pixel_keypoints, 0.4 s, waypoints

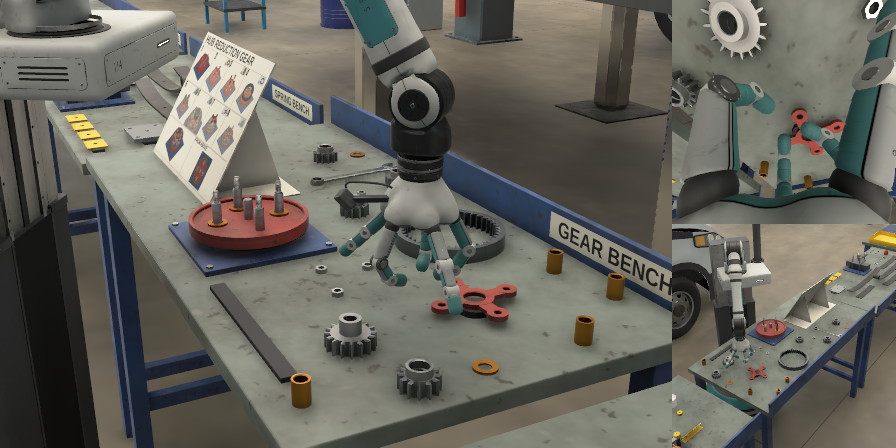R 111 75 1198, 1 93 37, 80 -23 55, 42, tips 0 -29 133, 113 -37 129, 17 24 133, -17 24 133, -113 -37 129. Base. Camera 584, -2 -93 -37

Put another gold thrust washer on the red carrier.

R647542424631686420653657433t500500501i500500500m500500500r500500500l500500500 B500500500
